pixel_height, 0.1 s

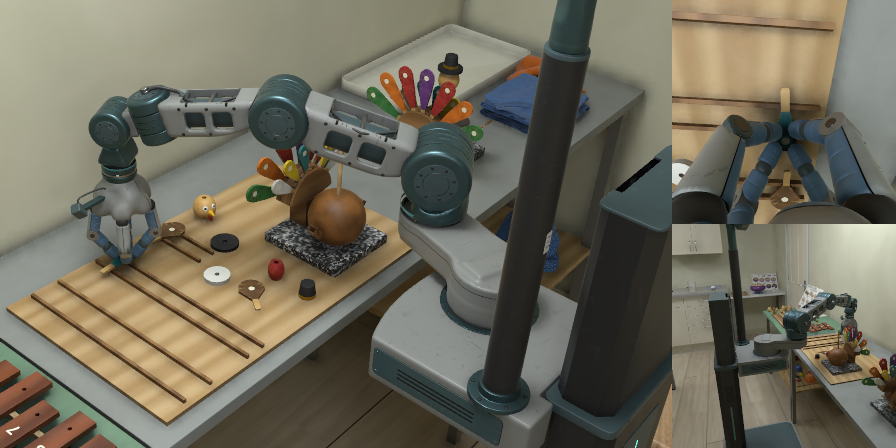R -317 1075 1479, 1 100 1, -16 -1 99, 17, tips 0 -16 157, 20 0 157, 0 20 156, -17 0 156. Base. Camera 1114, 3 56 83, 100 -6 0

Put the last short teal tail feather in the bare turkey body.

R121252045507505495485t500511494i483500491m500487493r513500493 B500500500
